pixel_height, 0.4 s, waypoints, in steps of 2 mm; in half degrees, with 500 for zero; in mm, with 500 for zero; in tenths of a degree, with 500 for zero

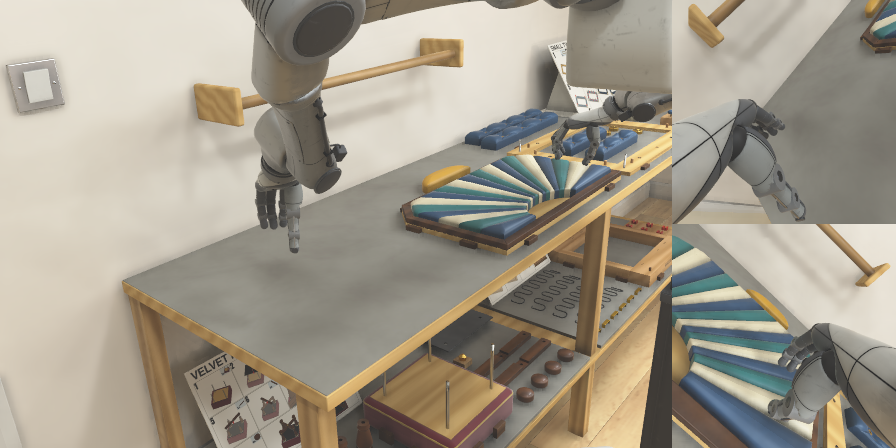R 589 498 1591, -13 98 15, -82 -19 54, 52, tips 13 17 134, 25 85 136, 6 85 136, -12 85 132. L -115 429 1031, 0 100 0, 36 0 -93, 104, tips 9 10 133, 25 -112 135, 6 -113 135, -11 -113 131. Base. Camera 1403, -2 38 93, 100 7 0

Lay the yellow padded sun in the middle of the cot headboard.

R513156451492508494508t499496500i500504500m500505500r500504500 L287232487500500500500 B500500500
